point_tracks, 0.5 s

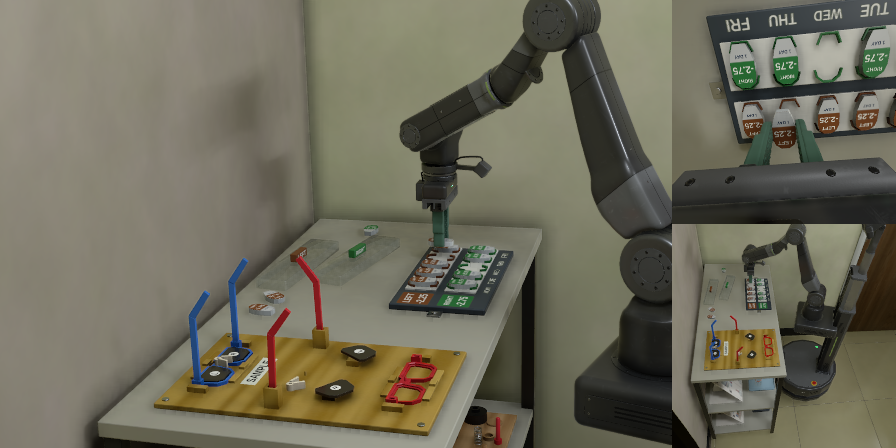R 206 27 2198, 5 96 29, -30 29 -91, 27. Base. Camera 720, -4 -96 -29
0: (438.8, 177.4, 2.163)
1: (442.7, 233.0, 2.220)
2: (437.5, 240.3, 2.177)
base: (0.000, 0.000, 0.000)

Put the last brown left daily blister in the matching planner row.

0: (438.5, 181.8, 2.158)
1: (442.1, 238.0, 2.211)
2: (437.4, 244.6, 2.172)
